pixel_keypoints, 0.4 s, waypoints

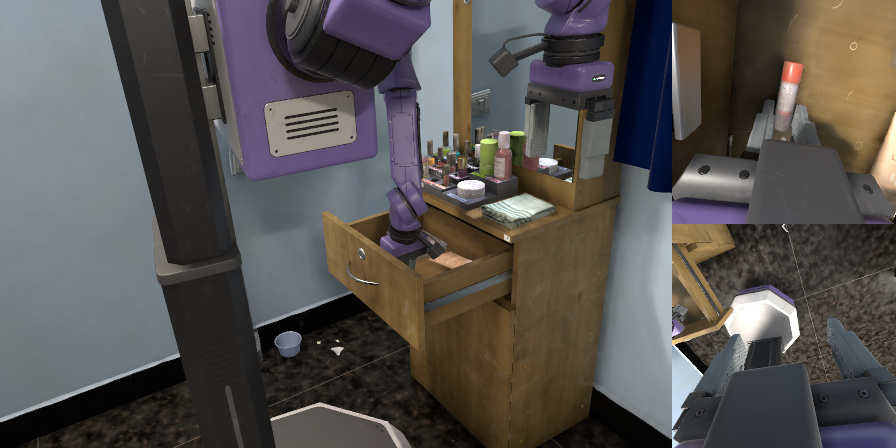R 297 -88 704, 9 90 42, 32 37 -87, 94. L 148 128 1219, 1 84 55, 87 -28 41, 23. Base. Camera 1159, -9 -91 -41

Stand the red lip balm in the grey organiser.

R731259501 L565508496567572491560576499 B500500501
